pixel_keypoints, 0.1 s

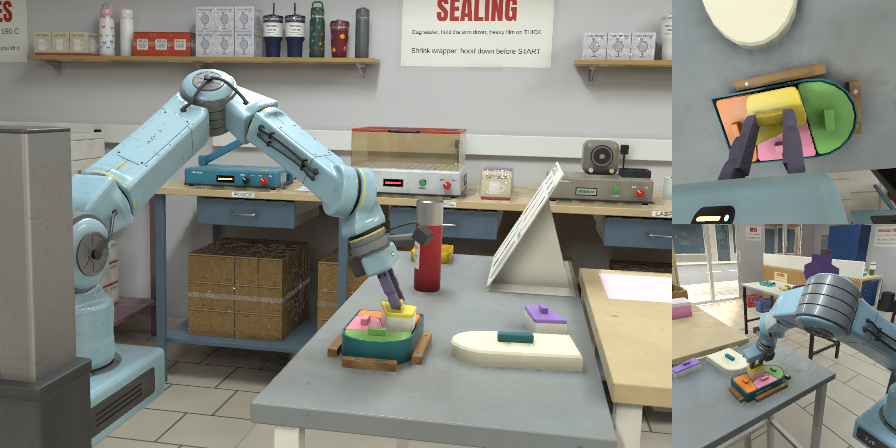R 97 126 1381, 39 92 5, -21 14 -97, 29. Camera 410, 2 -99 -15

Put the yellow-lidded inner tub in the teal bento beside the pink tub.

R529526502557624493556628513
